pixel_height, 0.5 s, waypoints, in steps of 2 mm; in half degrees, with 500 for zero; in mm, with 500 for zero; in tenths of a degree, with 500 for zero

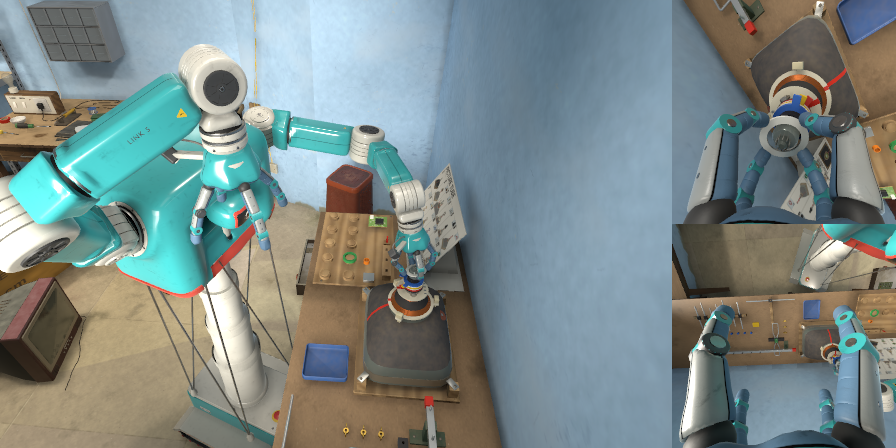R -150 388 492, 0 100 0, 80 -1 60, 126, tips 0 -73 123, 72 0 123, 0 72 123, -72 0 123. L 198 761 743, 18 97 -15, -98 15 -16, 48, tips 0 30 122, 30 0 123, 0 -31 123, -31 0 123. Base. Camera 1806, -1 63 77, 100 1 0

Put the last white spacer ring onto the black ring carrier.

R241217709 L414270518500500500485t500495499i492501498m501508498r509501497
